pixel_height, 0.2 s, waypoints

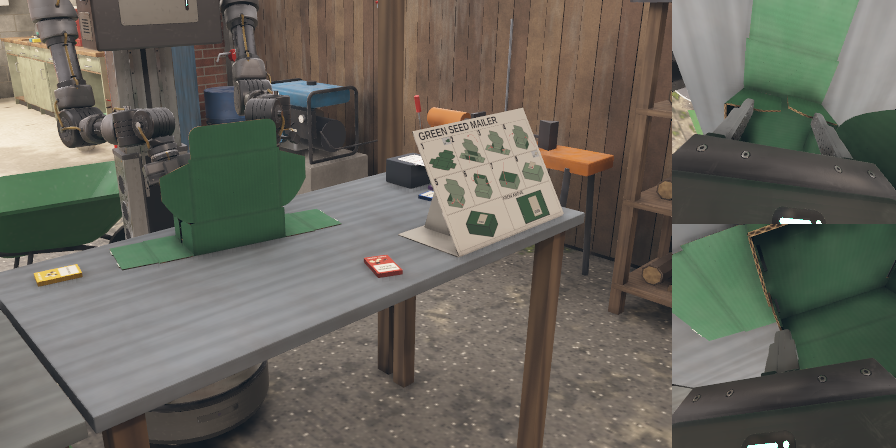R -366 475 1422, 29 91 -28, 87 -13 47, 0. L -173 488 1557, 3 100 2, 48 0 -88, 81. Base. Camera 574, -1 34 94, 100 2 0

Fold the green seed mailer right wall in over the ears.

R164207106499499504501 L271199075500500500501 B500500500
